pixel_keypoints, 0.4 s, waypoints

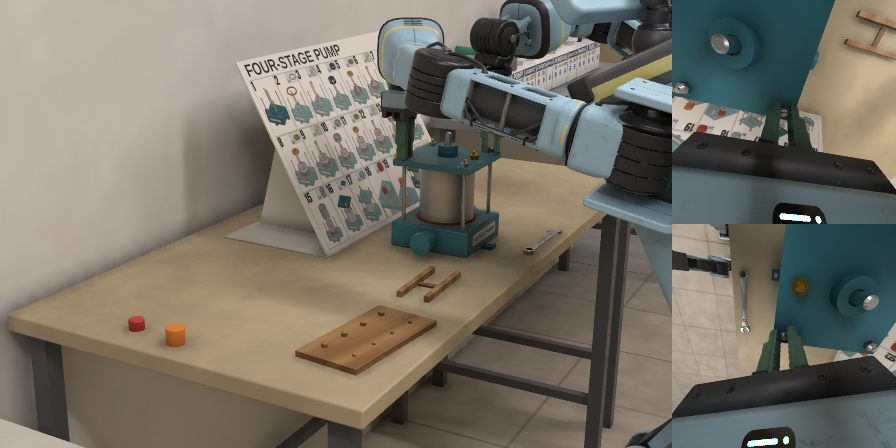R 300 -152 1981, 1 96 30, -99 -3 15, 12. L 130 -137 1939, -1 95 30, -48 26 -84, 12. Base. Camera 638, 0 -95 -30

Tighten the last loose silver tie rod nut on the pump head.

R655290500664384495641379505 L569296500558393501577388499 B500501500
